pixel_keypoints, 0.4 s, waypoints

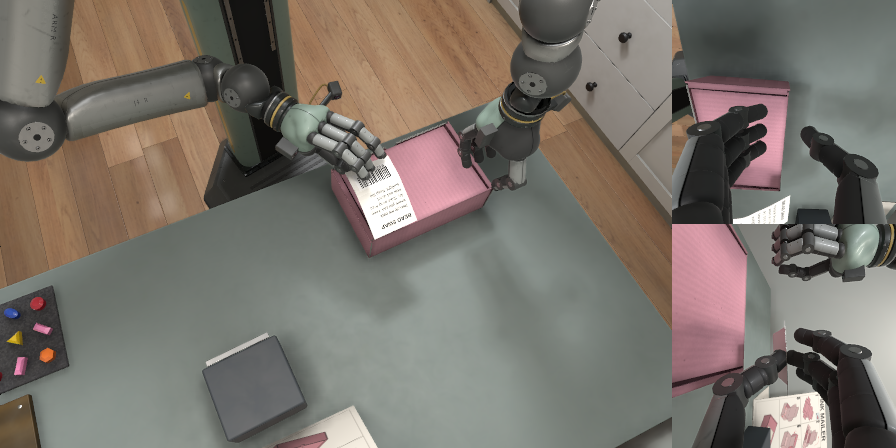R 46 -89 783, 82 56 -11, 10 -34 -94, 0, tips 0 -4 143, 23 20 147, 0 8 143, -23 20 146. L 243 -88 794, 0 42 91, 42 82 -38, 36, tips 0 27 145, 23 -26 146, 0 -26 146, -23 -26 146. Base. Camera 835, 0 -42 -91

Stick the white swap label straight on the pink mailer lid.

R504302542564362535566352536t500511494i500500500m500486494r500501500 L675347500662439498641395501t500500500i500499500m500499500r500500500 B500500500
